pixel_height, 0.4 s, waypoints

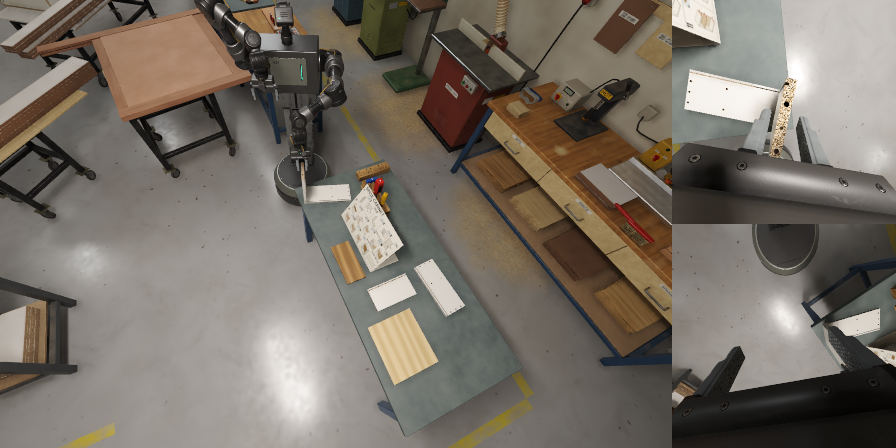R -345 1035 1341, 0 100 0, 100 0 0, 110. L -149 1284 1058, 4 94 -33, -100 1 -9, 35. Base. Camera 1575, 3 88 48, 100 -4 0

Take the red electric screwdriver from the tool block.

R265097540 L302167291 B513500531
